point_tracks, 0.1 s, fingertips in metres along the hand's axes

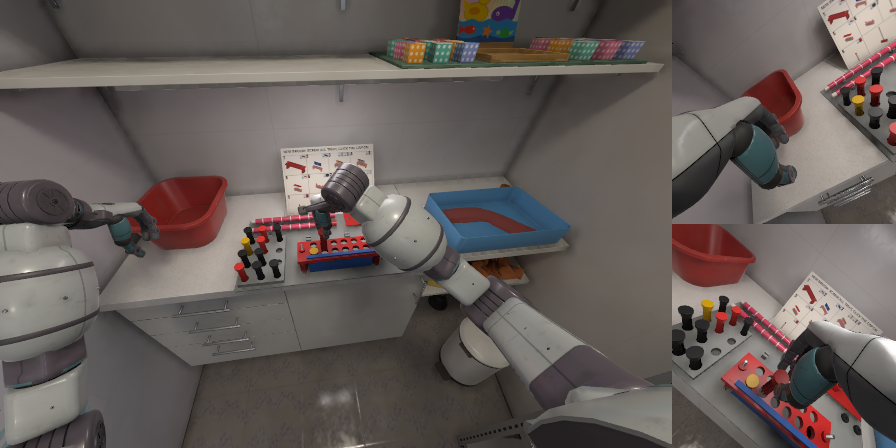R -39 18 712, 0 74 67, -34 -63 70, 19, tips 21 36 153, 30 80 155, 6 71 154. L -535 52 627, 0 75 66, 13 66 -74, 43, tips 21 -26 153, 30 -89 155, 6 -90 154. Base. Head -8 42. Camera 1551, 0 -74 -67
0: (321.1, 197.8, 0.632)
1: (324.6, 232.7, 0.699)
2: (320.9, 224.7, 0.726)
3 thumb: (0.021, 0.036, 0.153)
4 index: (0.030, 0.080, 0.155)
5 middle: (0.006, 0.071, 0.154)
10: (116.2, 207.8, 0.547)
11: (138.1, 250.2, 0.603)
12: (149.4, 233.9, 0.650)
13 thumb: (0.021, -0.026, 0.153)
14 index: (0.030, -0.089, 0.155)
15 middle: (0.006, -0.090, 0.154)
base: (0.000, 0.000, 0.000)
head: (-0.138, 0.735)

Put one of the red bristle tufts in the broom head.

0: (322.9, 202.6, 0.642)
1: (324.9, 234.6, 0.715)
2: (322.6, 229.7, 0.731)
3 thumb: (0.024, 0.058, 0.146)
4 index: (0.029, 0.060, 0.149)
5 middle: (0.006, 0.068, 0.152)
10: (116.4, 208.0, 0.547)
11: (138.1, 250.4, 0.604)
12: (149.5, 234.1, 0.650)
13 thumb: (0.022, -0.026, 0.153)
15 middle: (0.006, -0.089, 0.154)
